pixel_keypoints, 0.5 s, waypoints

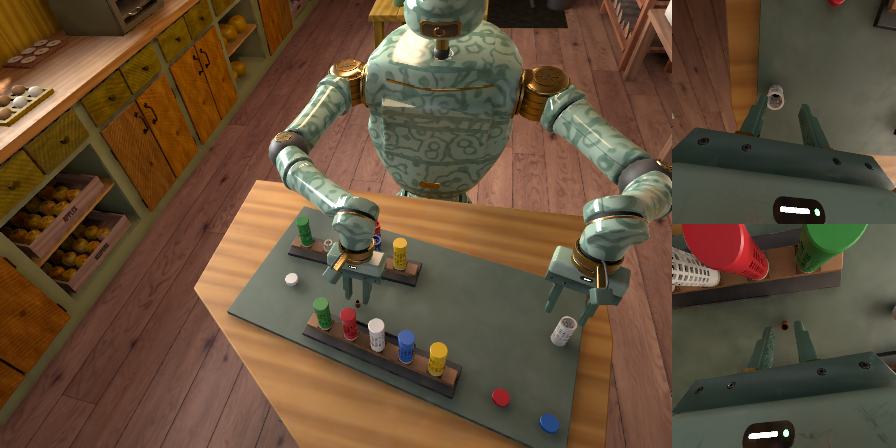R 46 153 881, 5 78 62, -93 -20 32, 28. L 418 158 744, 1 77 63, -84 -34 43, 44. Base. Camera 808, -11 -67 -74

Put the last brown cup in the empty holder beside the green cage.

R520543500 L760567500715624499754646501 B500500500
